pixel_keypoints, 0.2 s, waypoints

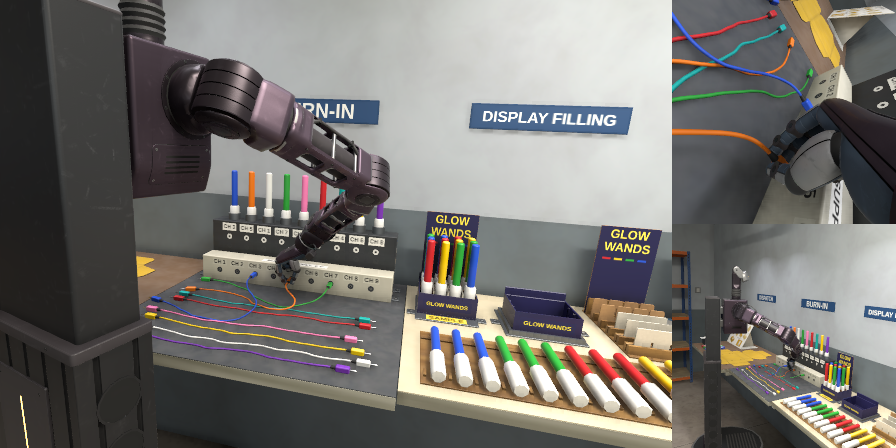R -136 161 1056, 0 91 42, -98 -9 20, 4, tips 13 29 103, 21 44 105, 5 47 105, -9 33 51, -18 33 46. Base. Camera 421, 5 -98 -20

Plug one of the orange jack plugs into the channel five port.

R453524513459579513454579512t507545467i492474485m498472481r500501497l500501498 B501501500
